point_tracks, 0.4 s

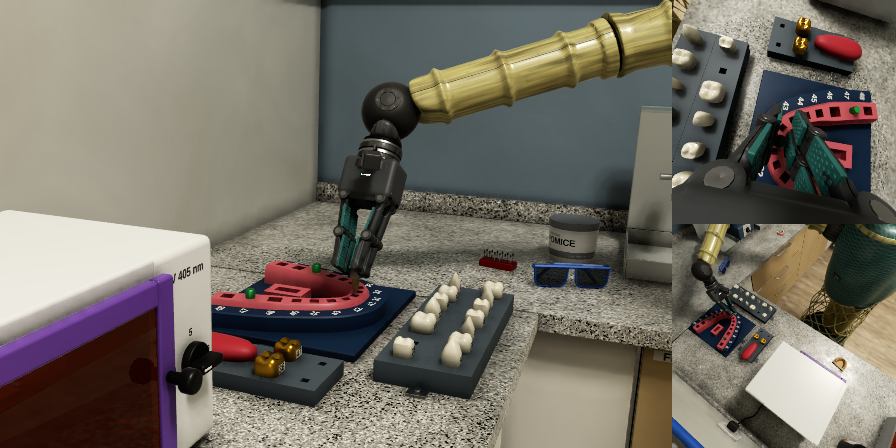R 23 50 1032, -25 94 -25, -89 -12 43, 16. Base. Camera 380, 2 -97 -23
0: (372.1, 179.8, 1.062)
1: (363.3, 260.8, 1.024)
2: (340.3, 257.2, 1.039)
base: (0.000, 0.000, 0.000)

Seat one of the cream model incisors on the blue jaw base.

0: (371.3, 195.2, 1.065)
1: (357.5, 275.7, 1.031)
2: (344.6, 273.6, 1.040)
